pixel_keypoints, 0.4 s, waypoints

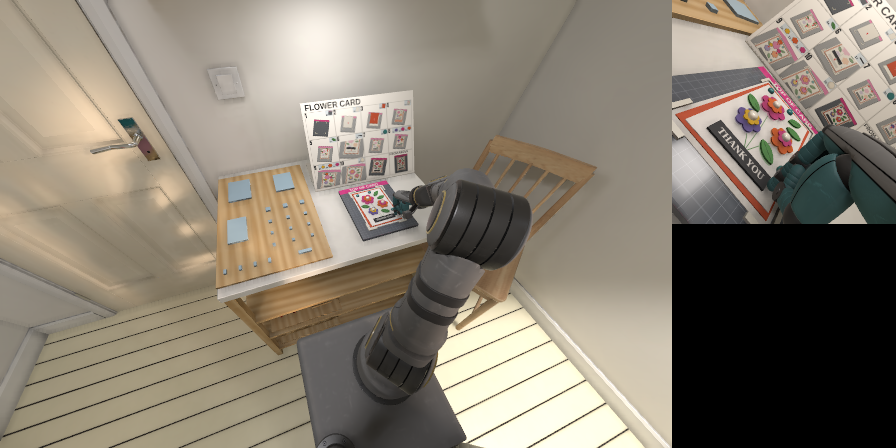R 204 -39 753, -2 60 80, -40 -73 55, 0, tips 18 37 68, 15 40 105, 5 37 62. Base. Head -18 50. Camera 578, 0 -64 -77

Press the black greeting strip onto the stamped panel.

R568442500560484500557478500t500500500i499501500m500500500 B500500500 E501500
